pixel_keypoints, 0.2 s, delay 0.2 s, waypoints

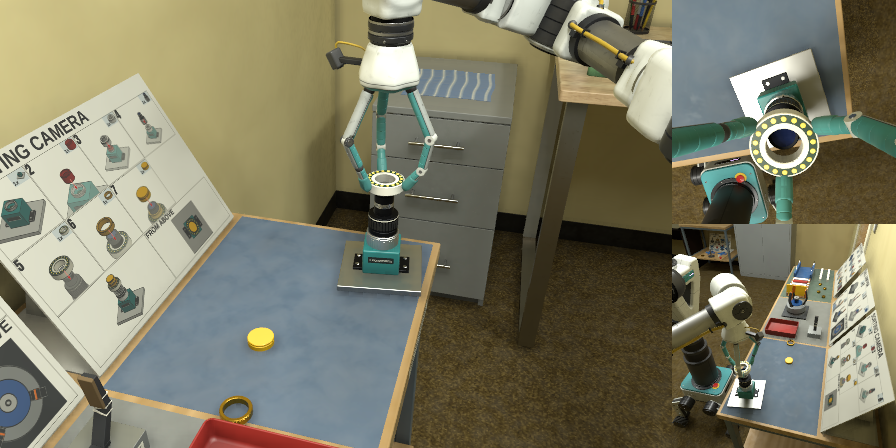R 73 -68 899, 1 85 52, 83 -29 47, 51, tips 0 -32 199, 28 16 199, -28 16 199. Base. Camera 582, 0 -85 -52

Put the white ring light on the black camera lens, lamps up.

R551327506531448509562433502t500512498i483490495m518490495 B499500500
